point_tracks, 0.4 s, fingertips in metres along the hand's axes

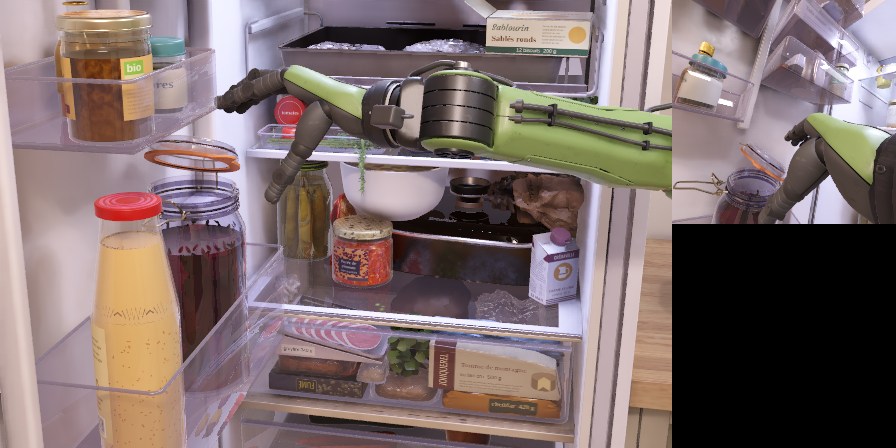R -87 -80 970, -75 56 35, -44 -82 36, 96, tips 15 -12 123, 21 106 124, 4 106 125, -13 107 122. Camera 480, 0 -95 -30
0: (337.9, 72.3, 0.928)
1: (273.7, 190.2, 0.949)
2: (227.0, 100.6, 0.991)
3 thumb: (0.015, -0.012, 0.123)
4 index: (0.021, 0.106, 0.124)
5 middle: (0.004, 0.106, 0.125)
6 ring: (-0.013, 0.107, 0.122)

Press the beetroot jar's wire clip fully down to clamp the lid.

0: (342.2, 104.5, 0.880)
1: (282.8, 231.8, 0.903)
2: (224.5, 138.2, 0.939)
